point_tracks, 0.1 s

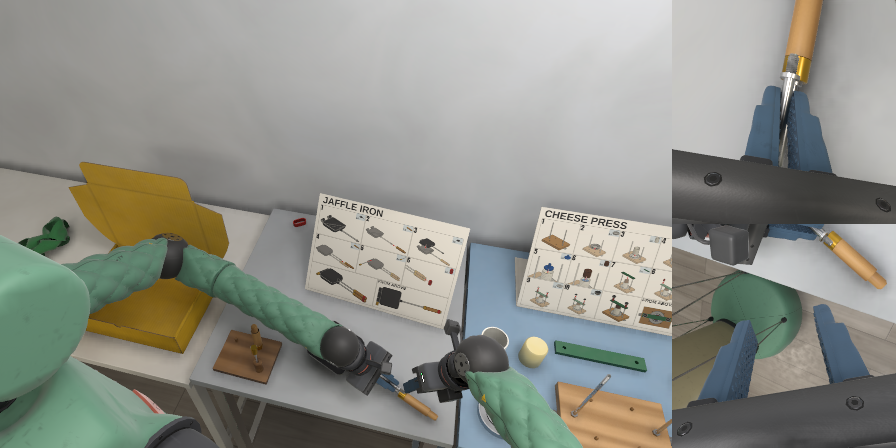R 173 334 948, -35 48 80, 92 3 39, 44. L 139 398 1142, 62 59 52, -56 80 -23, 8. Base. Camera 1136, -1 -70 -72
0: (451.2, 371.9, 0.852)
1: (405.6, 386.5, 0.935)
2: (431.8, 383.3, 0.960)
10: (362.0, 362.3, 1.080)
11: (387.7, 387.8, 1.139)
12: (393.6, 378.1, 1.145)
base: (0.000, 0.000, 0.000)

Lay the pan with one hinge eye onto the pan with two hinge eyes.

0: (451.1, 371.7, 0.852)
1: (405.6, 386.3, 0.936)
2: (431.8, 383.2, 0.960)
10: (362.0, 362.3, 1.080)
11: (385.1, 391.9, 1.137)
12: (396.0, 373.7, 1.149)
